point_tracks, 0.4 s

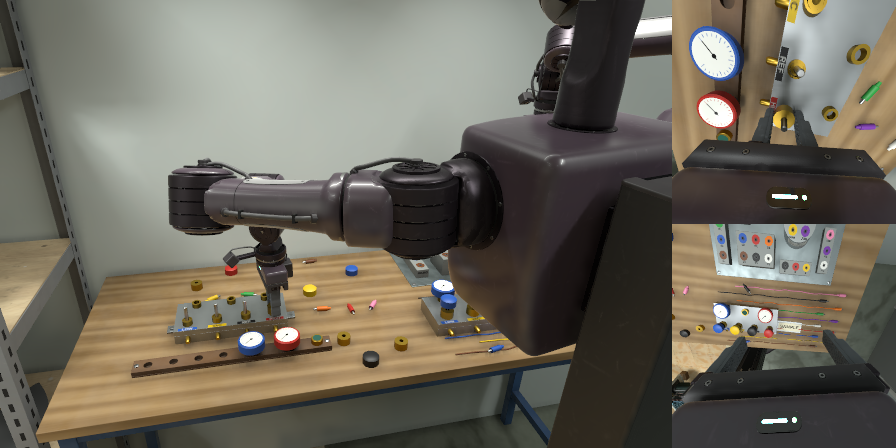R 471 -132 1072, -1 91 42, 93 -15 34, 110. L -143 189 1055, 0 91 42, -35 -40 85, 29. Base. Camera 673, 1 -91 -42
0: (547.5, 114.6, 1.021)
1: (515.1, 169.5, 1.049)
2: (558.3, 163.4, 1.094)
10: (269.9, 259.7, 1.005)
11: (270.4, 299.6, 1.076)
12: (275.4, 311.2, 1.035)
base: (0.000, 0.000, 0.000)

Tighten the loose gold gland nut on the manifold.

0: (547.6, 114.4, 1.021)
1: (515.0, 169.3, 1.049)
2: (558.3, 163.3, 1.094)
10: (269.9, 259.7, 1.004)
11: (278.6, 300.7, 1.072)
12: (266.8, 309.9, 1.039)
